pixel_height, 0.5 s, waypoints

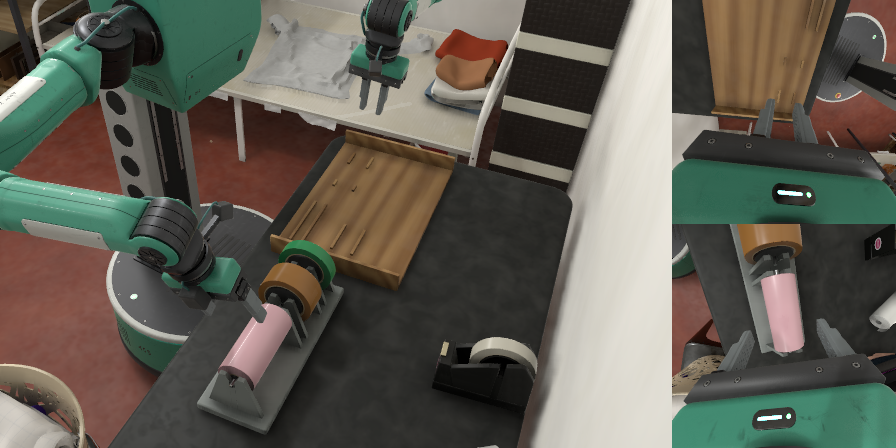R -140 809 683, 35 93 13, 89 -28 -36, 88. L 96 766 1217, -9 100 4, -92 -10 37, 26. Camera 992, 2 67 74, 100 -3 0

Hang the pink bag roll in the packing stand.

R230306190500500500500 L371105225
